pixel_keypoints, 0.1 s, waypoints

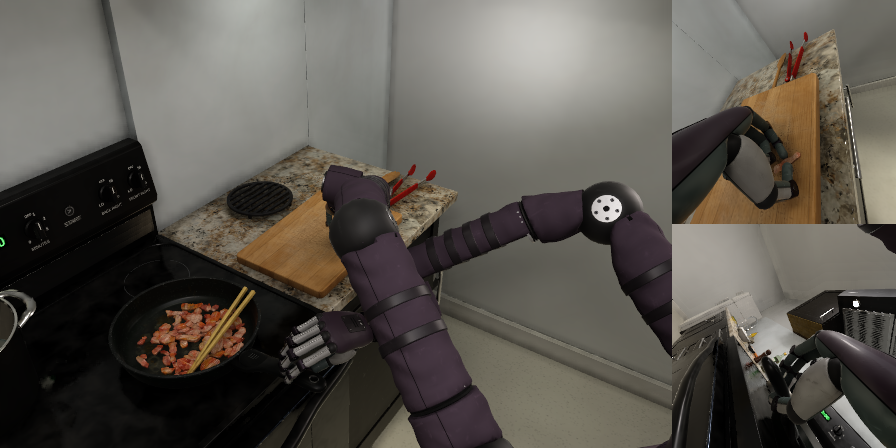R -71 255 1010, -80 58 16, -41 -32 -86, 15, tips 16 26 139, 21 58 140, 4 55 140, -12 52 136, -27 55 121. L 32 52 1422, 1 84 54, -4 54 -84, 0, tips 17 -30 122, 17 -52 123, 7 -35 78, -9 -32 69, -22 -32 61. Camera 1749, -1 -84 -54

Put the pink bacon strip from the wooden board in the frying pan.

R514665499460724494454723506t497517495i500494497m500493497r500500500l500500500 L513464499512534496513525501t500500500i500500500m499500499l500500500
